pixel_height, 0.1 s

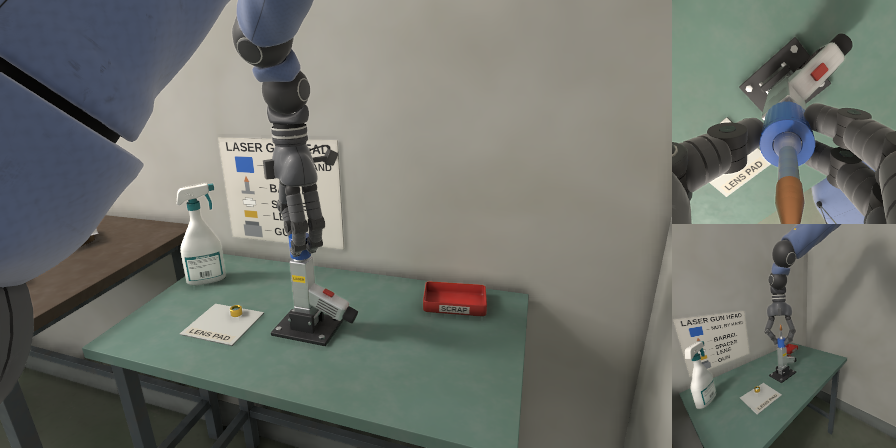R -88 336 796, -1 100 -1, 40 0 -91, 26, tips 0 -25 176, 15 24 178, -15 24 178. Base. Camera 525, -2 36 93, 100 6 0

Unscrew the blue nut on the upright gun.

R297238189501451500485t500531486i500475490m500476491
